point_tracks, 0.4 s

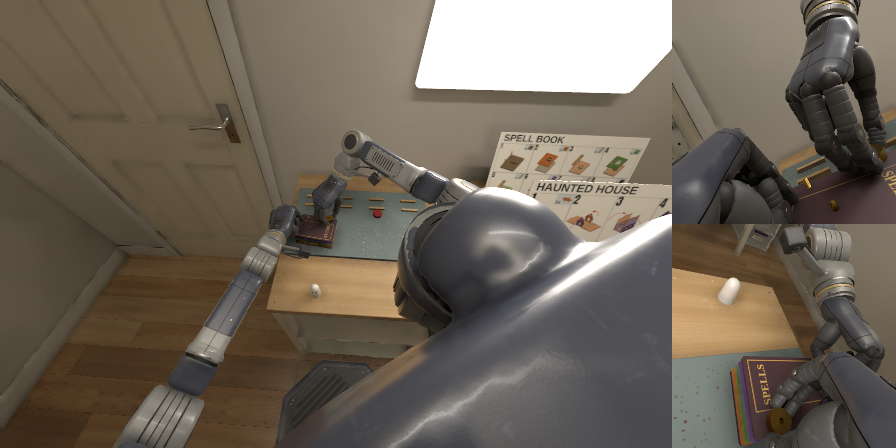R -19 -21 726, 1 62 79, -77 50 -39, 21, tips 14 30 125, 24 67 125, 6 65 126, -10 40 67, -21 39 60. L -115 -15 732, 25 1 97, 1 100 -1, 0, tips 21 -44 80, 18 -46 124, 6 -43 75, -10 -40 66, -22 -39 60. Base. Head -41 52. Camera 627, 0 -62 -79
0: (327.9, 188.8, 0.632)
1: (334.0, 213.3, 0.734)
2: (323.9, 219.6, 0.718)
3: (0.014, 0.030, 0.125)
4: (0.024, 0.067, 0.125)
5: (0.006, 0.065, 0.126)
6: (-0.010, 0.040, 0.067)
7: (-0.021, 0.039, 0.060)
10: (281.3, 216.9, 0.616)
11: (299.3, 221.4, 0.732)
12: (299.2, 215.2, 0.732)
13: (0.021, -0.044, 0.080)
14: (0.018, -0.046, 0.124)
15: (0.006, -0.043, 0.075)
16: (-0.010, -0.040, 0.066)
17: (-0.022, -0.039, 0.060)
base: (0.000, 0.000, 0.000)
head: (-0.720, 0.902)

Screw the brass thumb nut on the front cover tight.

0: (328.0, 189.1, 0.632)
1: (332.1, 217.1, 0.725)
2: (326.0, 216.5, 0.727)
3: (0.017, 0.049, 0.118)
4: (0.023, 0.054, 0.122)
5: (0.005, 0.053, 0.121)
6: (-0.010, 0.040, 0.062)
7: (-0.020, 0.040, 0.056)
10: (281.5, 217.5, 0.618)
11: (299.4, 222.0, 0.734)
12: (299.3, 215.7, 0.734)
14: (0.017, -0.047, 0.124)
15: (0.006, -0.043, 0.074)
17: (-0.022, -0.039, 0.061)
head: (-0.719, 0.902)
